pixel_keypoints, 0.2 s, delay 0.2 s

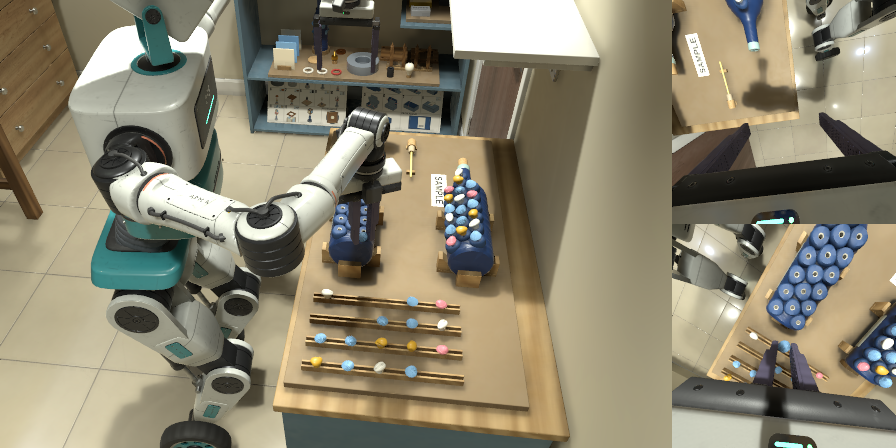R 54 22 1156, 0 72 69, 95 -22 24, 22. L 27 -414 1489, 0 72 70, -99 -7 8, 128. Base. Camera 988, 0 -72 -69

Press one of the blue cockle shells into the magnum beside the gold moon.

R535387567528456565536452562 L510197500481261500537265500 B500500500
